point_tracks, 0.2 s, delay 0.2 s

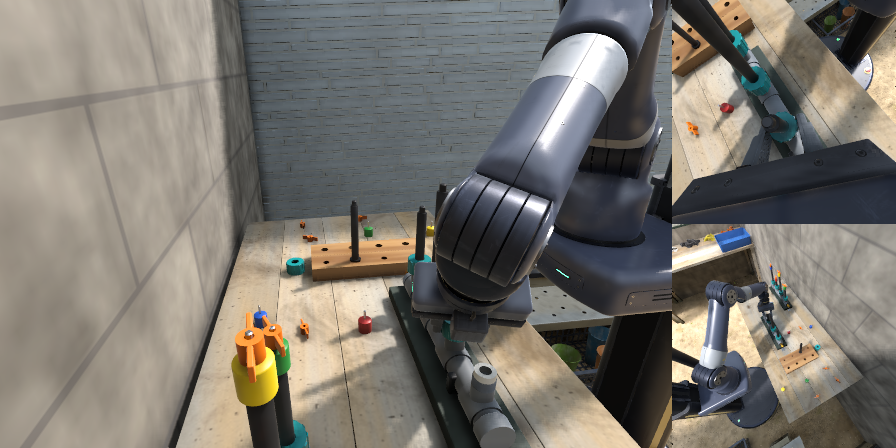R 152 126 472, 15 55 82, 98 5 -21, 37. Base. Camera 401, -4 -92 -39
0: (469.9, 283.7, 0.373)
1: (432.5, 320.6, 0.478)
2: (479.9, 325.3, 0.466)
base: (0.000, 0.000, 0.000)

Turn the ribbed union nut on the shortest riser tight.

0: (426.6, 273.0, 0.395)
1: (438.2, 313.6, 0.491)
2: (471.8, 331.2, 0.457)
